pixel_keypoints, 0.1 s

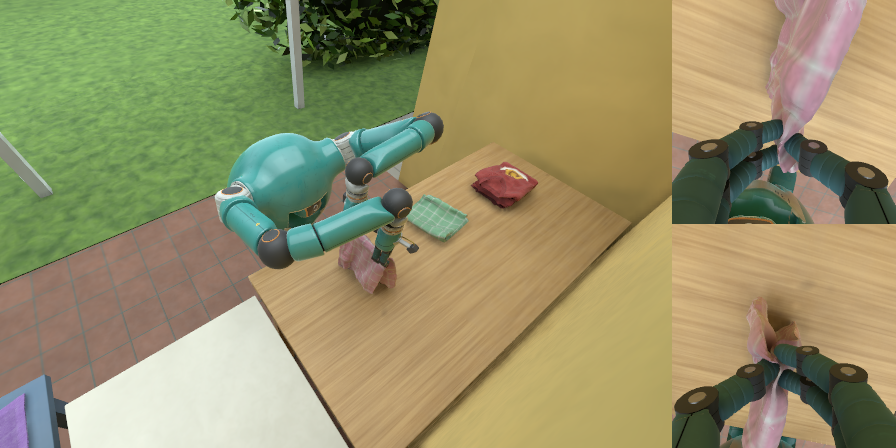R 139 103 920, -2 65 76, -60 61 -53, 0, tips 0 -12 145, 12 0 146, -12 2 145. L 54 16 992, -2 64 77, -59 61 -53, 0, tips 0 9 145, 12 -6 147, -12 -6 146. Base. Camera 1763, 2 -65 -76

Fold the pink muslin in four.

R555505485551540489547549484t500518491i500485492m500488494 L521459487516502488520496488t500483491i500515493m500512494 B500500500
